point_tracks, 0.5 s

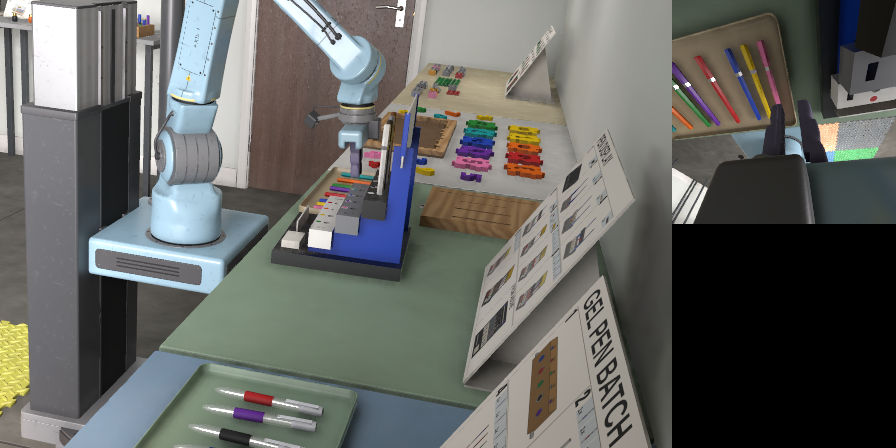R 39 -105 1561, 0 95 32, -19 31 -93, 14. Base. Camera 494, 9 -94 -31
0: (356.5, 103.3, 1.523)
1: (357.5, 164.7, 1.577)
2: (354.4, 169.2, 1.545)
base: (0.000, 0.000, 0.000)

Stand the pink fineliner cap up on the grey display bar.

0: (376.7, 137.7, 1.568)
1: (352.1, 189.8, 1.626)
2: (348.8, 194.5, 1.594)
